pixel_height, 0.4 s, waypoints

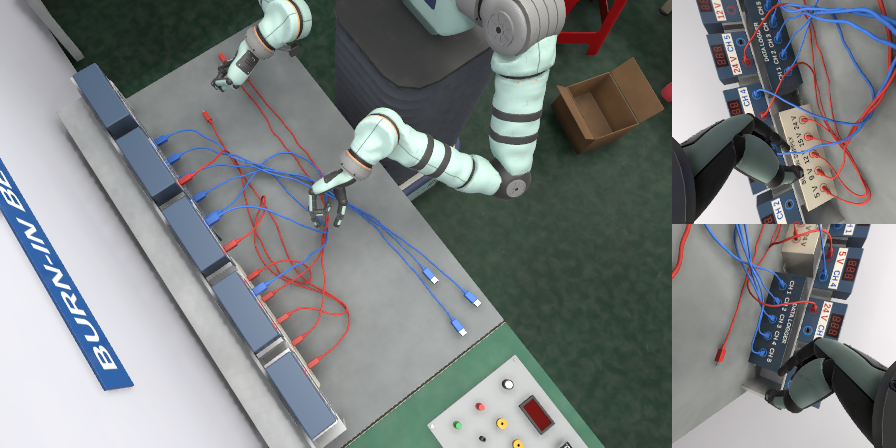R -237 942 573, -74 62 26, -33 0 -94, 13, tips 13 22 104, 13 57 105, 6 36 62. L -7 941 253, 1 61 -79, 100 -1 1, 14, tips 13 -21 105, 13 -58 105, 6 -37 62. Base. Camera 1094, 1 97 26, 100 -1 0

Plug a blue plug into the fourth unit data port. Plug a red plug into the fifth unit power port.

R218076152500500500501t500500500i500499499m500500500 L327222152500500500500t500500500i500500500m500500500 B500476500
